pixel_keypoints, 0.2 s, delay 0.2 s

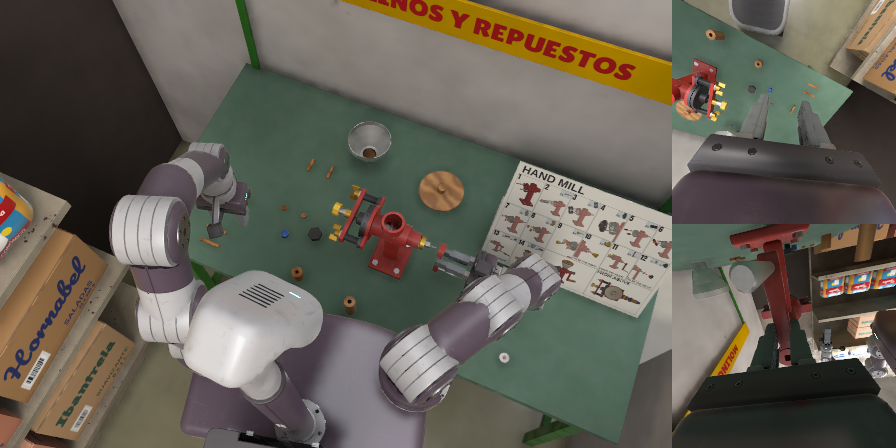R 255 81 1481, -91 -37 19, -42 84 -35, 20. L -212 -13 1255, 3 41 91, -99 -14 10, 42. Base. Camera 1515, -4 -41 -91

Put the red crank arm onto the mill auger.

R648575501602541499599551503 L384448500 B500500500
